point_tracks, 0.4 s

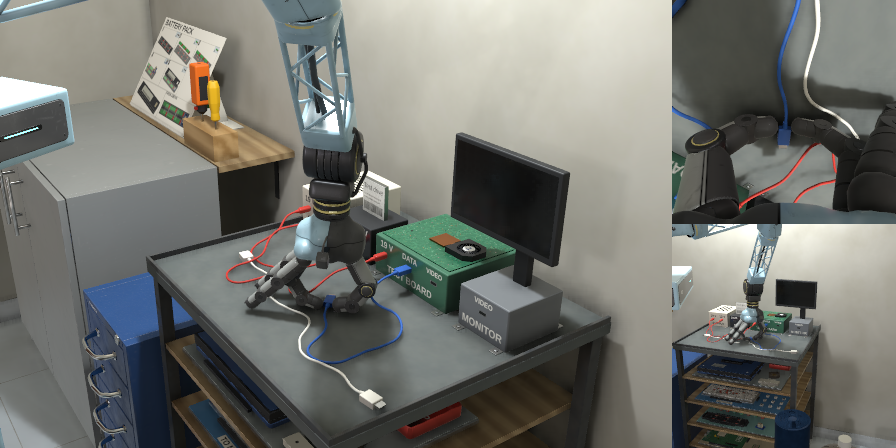R -14 143 1329, -4 91 42, -98 -11 15, 16, tips 0 -20 157, 30 125 157, 0 19 160, -30 125 157. Base. Camera 676, 0 -91 -41
0: (329.4, 243.7, 1.279)
1: (337.4, 308.2, 1.326)
2: (316.7, 305.6, 1.332)
3: (0.000, -0.020, 0.157)
4: (0.030, 0.125, 0.157)
5: (0.000, 0.019, 0.160)
6: (-0.030, 0.125, 0.157)
base: (0.000, 0.000, 0.000)

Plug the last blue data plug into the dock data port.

0: (329.0, 245.5, 1.278)
1: (334.4, 309.7, 1.326)
2: (318.4, 307.6, 1.330)
3: (0.000, -0.017, 0.158)
5: (0.000, 0.014, 0.160)
